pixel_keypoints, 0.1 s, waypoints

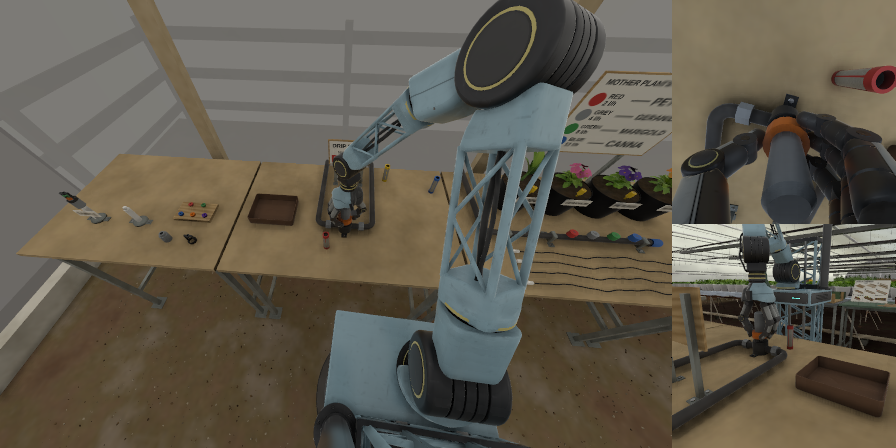R 41 -29 928, -1 58 81, -99 11 -9, 51, tips 0 -35 176, 30 24 176, 0 39 179, -30 24 176. Camera 817, 0 -59 -81

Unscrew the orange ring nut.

R509458498512481510504494486t500527490i500494498m500475494r500494498
